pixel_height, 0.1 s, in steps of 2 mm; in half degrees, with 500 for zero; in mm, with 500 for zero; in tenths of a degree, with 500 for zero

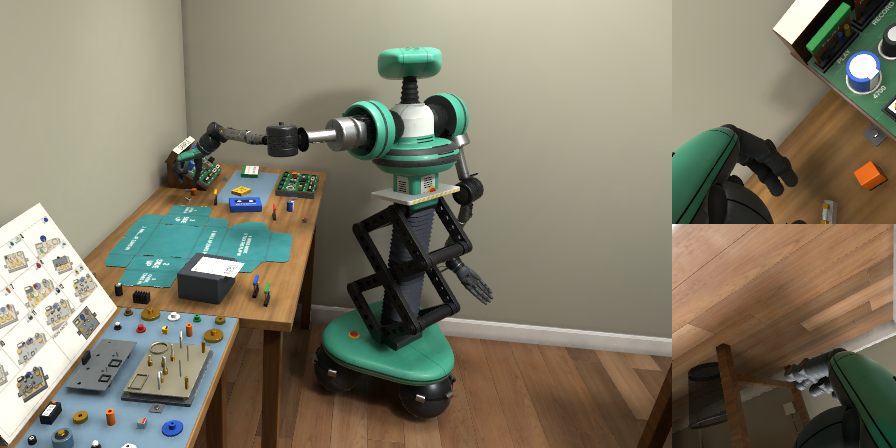R 672 1095 1853, 38 1 -92, 61 75 26, 96, tips 15 -12 123, 21 106 124, 4 106 125, -13 107 122, -28 104 102. L -485 668 1797, -8 99 -11, 98 6 -20, 28, tips 15 -25 125, 24 -68 125, 6 -69 125, -10 -40 66, -22 -39 60. Base. Camera 1546, 3 41 91, 100 -7 0

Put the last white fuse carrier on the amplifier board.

R479293226t500500500i500500500m500500500r500500500l500500500 L187180437504466500499t500501500m500500500r500500501l500500500 B500500500
